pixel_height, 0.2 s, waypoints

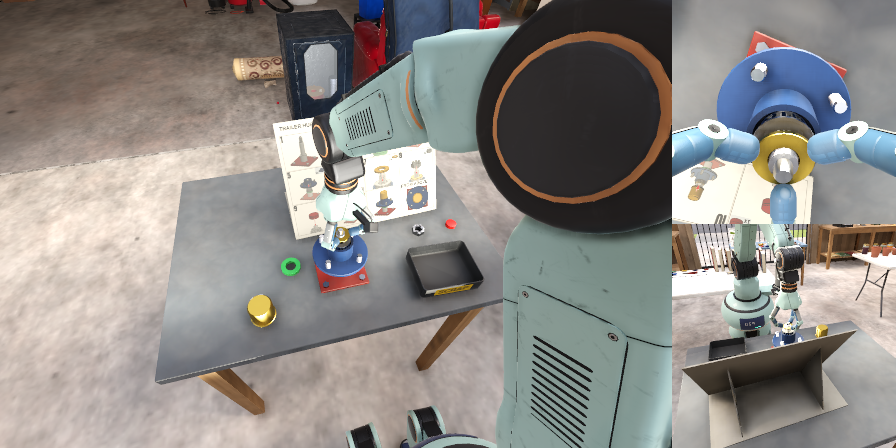R 9 512 395, 0 100 0, -100 0 -9, 35, tips 0 -26 133, 22 12 133, -22 12 133. Base. Camera 650, 0 77 64, 100 0 0

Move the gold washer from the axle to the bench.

R336230164500500500485t500509495i487493492m515493491 B500500500
